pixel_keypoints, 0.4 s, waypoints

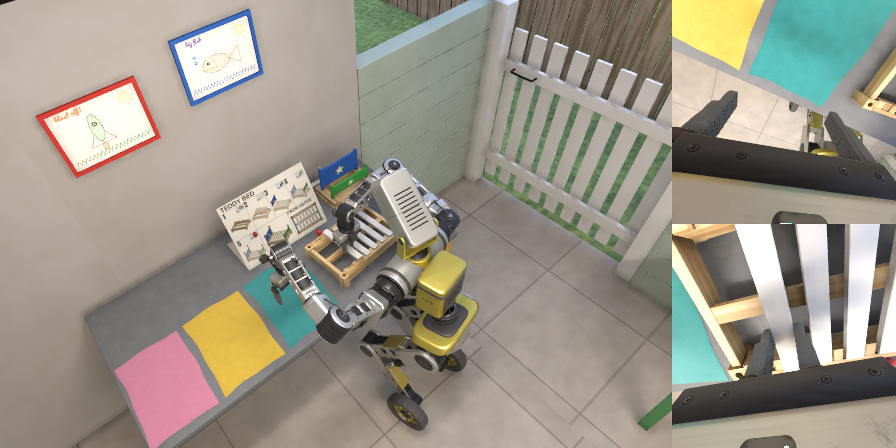R 49 95 1928, 7 66 75, 72 -56 42, 25. L -154 225 1633, 7 66 75, 63 -61 48, 110. Base. Camera 1606, -7 -66 -75

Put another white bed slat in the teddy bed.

R509506502508538503514531500 L450565500 B500500500
